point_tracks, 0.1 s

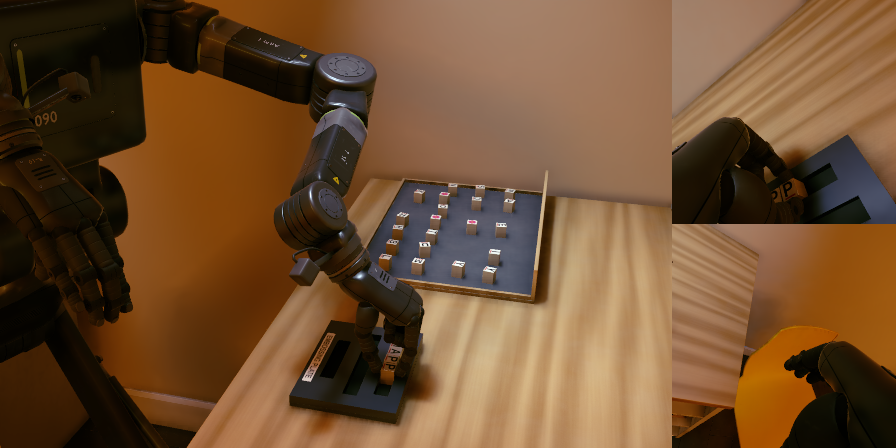R -253 61 787, 0 91 41, 81 24 -54, 96, tips 15 -12 123, 21 106 124, 4 106 125, -13 107 122, -28 104 102. L 71 183 1033, 2 92 40, -97 -7 22, 8, tips 15 -30 124, 16 -59 126, 7 -45 63, -10 -43 56, -22 -42 51. Base. Camera 619, 0 -91 -41
0: (62.2, 170.4, 0.738)
1: (43.1, 268.7, 0.818)
2: (117.6, 302.3, 0.756)
3: (0.015, -0.012, 0.123)
4: (0.021, 0.106, 0.124)
5: (0.004, 0.106, 0.125)
6: (-0.013, 0.107, 0.122)
7: (-0.028, 0.104, 0.102)
10: (390.1, 281.7, 0.986)
11: (379.1, 362.9, 1.036)
12: (400.1, 365.3, 1.030)
13: (0.015, -0.030, 0.124)
14: (0.016, -0.059, 0.126)
15: (0.007, -0.045, 0.063)
16: (-0.010, -0.043, 0.056)
17: (-0.022, -0.042, 0.051)
base: (0.000, 0.000, 0.000)

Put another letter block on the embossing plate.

0: (62.7, 170.2, 0.738)
1: (43.3, 268.6, 0.818)
2: (117.9, 302.1, 0.756)
10: (389.4, 281.5, 0.986)
11: (377.3, 362.5, 1.037)
12: (400.6, 365.1, 1.031)
13: (0.015, -0.027, 0.124)
14: (0.016, -0.061, 0.126)
17: (-0.021, -0.042, 0.051)
